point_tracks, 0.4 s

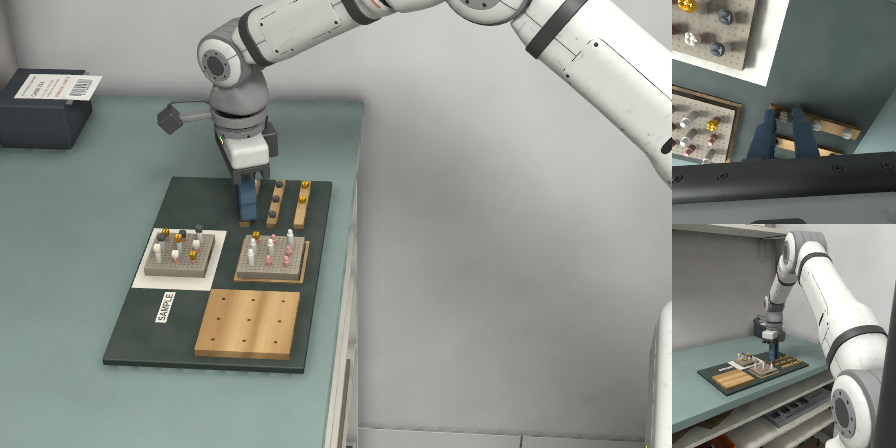R -120 -24 1373, 1 81 58, -31 -55 78, 16. Base. Camera 815, -2 -81 -58
0: (238.8, 126.6, 1.303)
1: (248.0, 212.3, 1.359)
2: (241.5, 197.6, 1.387)
base: (0.000, 0.000, 0.000)

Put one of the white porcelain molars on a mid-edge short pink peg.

0: (239.3, 127.1, 1.303)
1: (247.1, 210.5, 1.363)
2: (242.4, 199.7, 1.383)
